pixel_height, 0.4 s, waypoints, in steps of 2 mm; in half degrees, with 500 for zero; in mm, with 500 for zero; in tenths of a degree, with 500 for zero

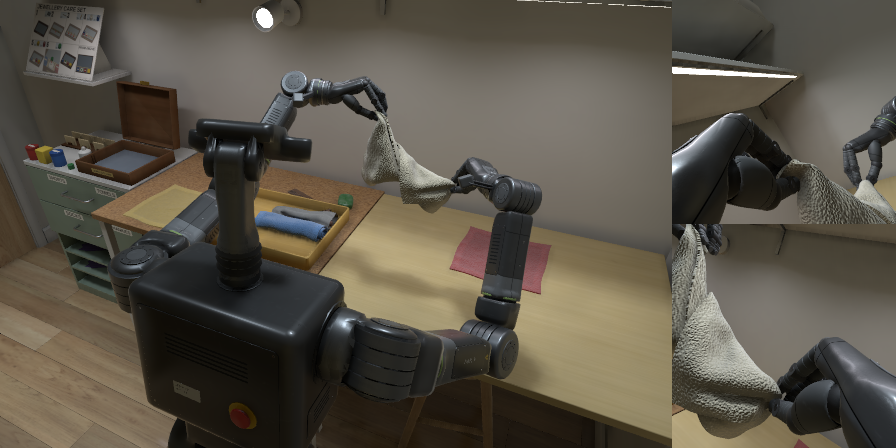R 287 530 999, -34 74 58, 11 -58 81, 0, tips 17 39 124, 20 55 127, 4 45 123, -12 47 121, -28 49 109. L 107 380 1094, 74 63 -21, -64 77 7, 0, tips 16 -37 125, 21 -51 126, 4 -48 124, -12 -47 122, -28 -49 109. Base. Camera 1602, 0 54 84, 100 1 0

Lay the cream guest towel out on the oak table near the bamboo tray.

R451189530500498504500t499496499i501506500m499517503r499516502l498514502 L380113611t500479492i499513495m500502499r500500500l500500500 B500499500
